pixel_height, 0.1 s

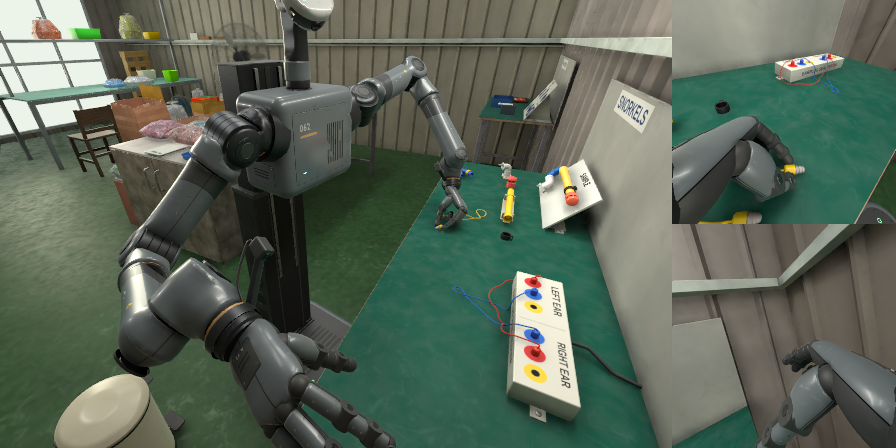R 21 317 180, 85 52 -3, 16 -32 -93, 96, tips 17 -13 122, 29 106 123, 6 107 125, -18 107 121. L 361 546 910, -53 79 -30, -65 -16 74, 2, tips 17 -32 124, 25 -59 126, 6 -44 74, -13 -40 67. Base. Camera 559, 0 51 86, 100 0 0

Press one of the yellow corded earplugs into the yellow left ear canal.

R357400243 L441223018501501499499t500499499i499505500r500500500 B500500500
